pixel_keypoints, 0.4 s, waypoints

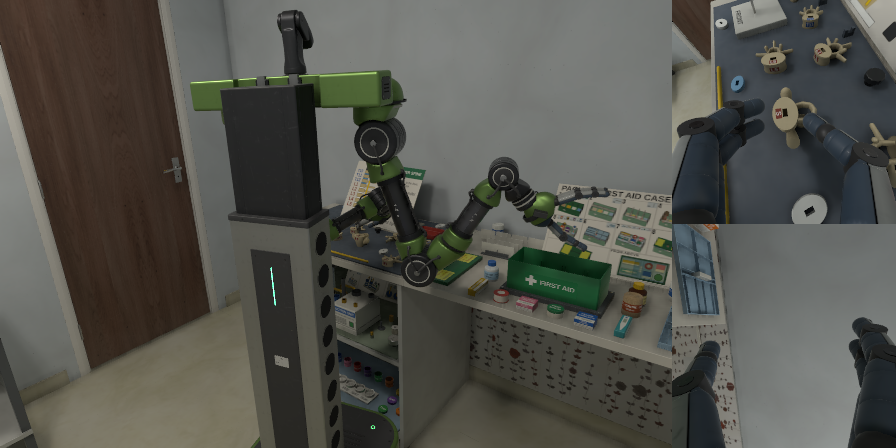R 621 -10 1099, 93 24 -29, 10 -90 -43, 126, tips 0 -75 146, 12 74 147, -12 74 147. L 118 6 1838, -46 41 79, 86 -2 51, 37, tips 0 28 145, 12 -27 146, -12 -27 147. Base. Camera 1507, -6 -95 -32

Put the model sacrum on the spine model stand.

R700476499742532500763451499i500500500m500500500 L539493519529510516519511519t500501500i500501501m500500500 B500500500
